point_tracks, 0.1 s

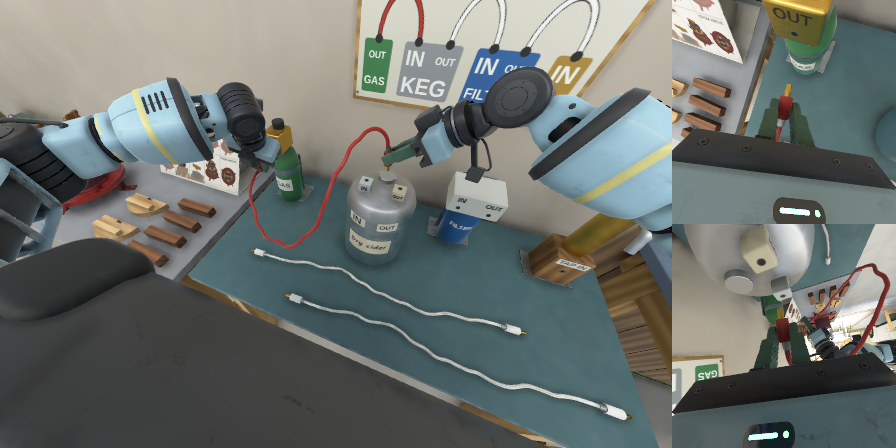R 113 -139 459, -64 13 76, -50 67 -54, 17. L -205 -159 614, -15 23 96, 94 35 6, 17. Base. Camera 604, 0 -64 -77
0: (450.7, 128.9, 0.368)
1: (393.4, 150.5, 0.469)
2: (386.8, 159.6, 0.449)
10: (250.8, 139.0, 0.499)
11: (266.6, 167.2, 0.615)
12: (253.9, 162.4, 0.613)
base: (0.000, 0.000, 0.000)

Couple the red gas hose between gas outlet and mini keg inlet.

0: (436.5, 130.4, 0.387)
1: (380.3, 147.5, 0.478)
2: (376.4, 152.2, 0.467)
10: (250.8, 132.6, 0.503)
11: (264.9, 161.0, 0.619)
12: (258.3, 157.8, 0.619)
